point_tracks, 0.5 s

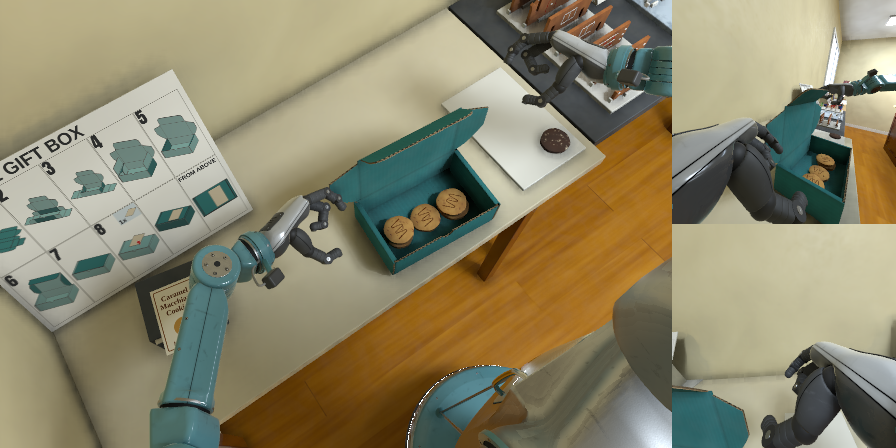R 301 -240 864, -74 38 55, -30 -92 24, 41, tips 15 9 117, 15 85 118, 6 44 75. L 7 9 849, 82 20 53, -10 97 -22, 41, tips 15 -8 117, 15 -85 118, 7 -44 74. Base. Camera 900, -6 -41 -91
0: (589.0, 36.8, 0.798)
1: (523.2, 94.6, 0.857)
2: (509.1, 63.3, 0.871)
3: (0.015, 0.009, 0.117)
4: (0.015, 0.085, 0.118)
5: (0.006, 0.044, 0.075)
10: (274.1, 212.7, 0.786)
11: (337.3, 246.8, 0.843)
12: (340.9, 210.4, 0.856)
13: (0.015, -0.008, 0.117)
14: (0.015, -0.085, 0.118)
15: (0.007, -0.044, 0.074)
base: (0.000, 0.000, 0.000)

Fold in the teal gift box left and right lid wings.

0: (579.3, 43.8, 0.836)
1: (518.0, 99.1, 0.866)
2: (501.5, 71.4, 0.889)
4: (0.016, 0.085, 0.117)
5: (0.006, 0.043, 0.075)
10: (258.0, 227.8, 0.798)
11: (333.6, 242.4, 0.834)
12: (327.2, 207.6, 0.854)
13: (0.015, -0.008, 0.116)
14: (0.015, -0.086, 0.118)
15: (0.006, -0.044, 0.074)
